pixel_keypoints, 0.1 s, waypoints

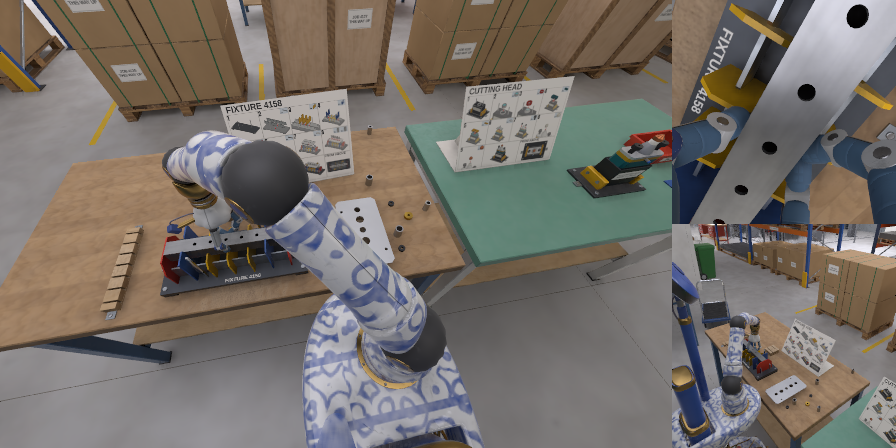R -307 40 696, 1 64 77, -18 -76 63, 29, tips 0 -34 147, 6 16 140, -6 16 140. Base. Camera 714, 0 -55 -83

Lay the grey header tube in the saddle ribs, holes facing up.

R373476497390536482392503511t500487500i531509506m469509506 B500500500
